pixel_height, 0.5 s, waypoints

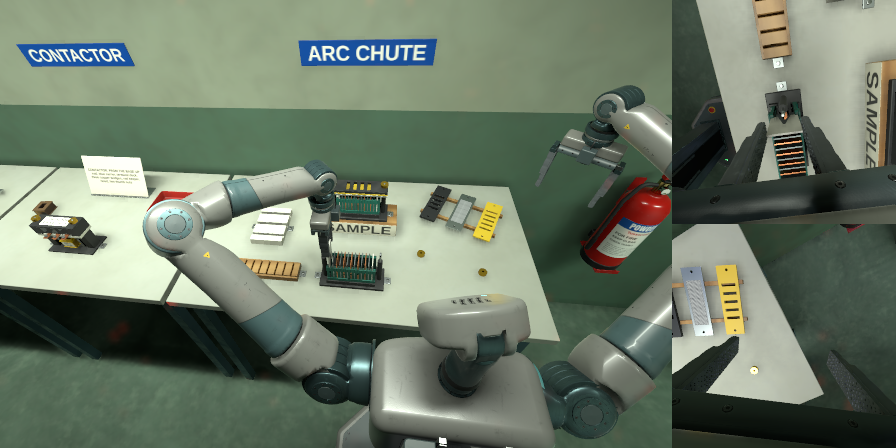R 612 646 696, 0 100 0, 73 0 -68, 128. L -69 758 621, 0 100 0, 13 0 99, 50. Base. Camera 923, -4 73 68, 100 6 0

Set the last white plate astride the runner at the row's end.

R564190277 L327255113501500501490 B500500500
